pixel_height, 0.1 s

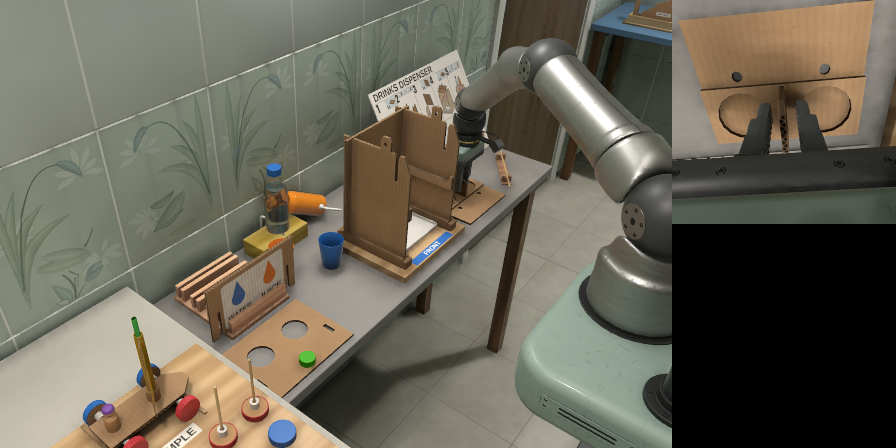R 316 837 1359, 0 100 0, -66 0 -75, 24. Base. Camera 881, 0 58 82, 100 0 0

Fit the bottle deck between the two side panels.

R460183043500500500476 B500500500
